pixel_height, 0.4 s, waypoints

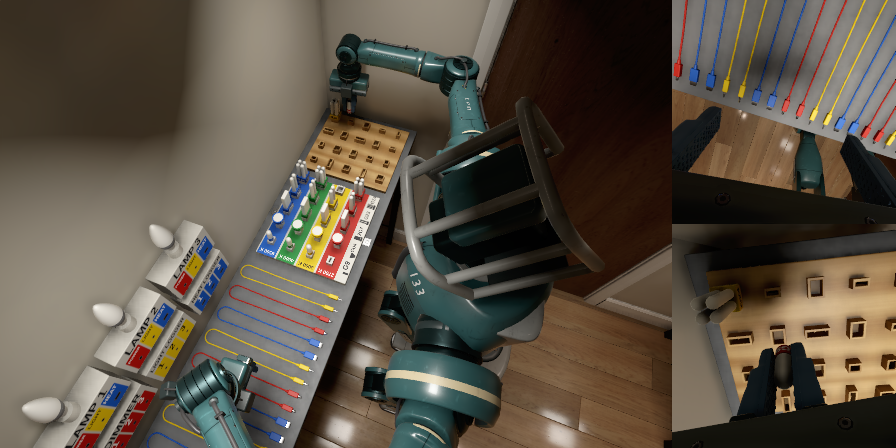R 7 910 926, -1 100 -1, 97 0 -25, 14. L -214 812 68, 0 100 0, 27 0 96, 110. Base. Camera 1045, -3 87 48, 100 4 0

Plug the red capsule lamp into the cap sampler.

R342138156500448499486 L239399234 B500500500
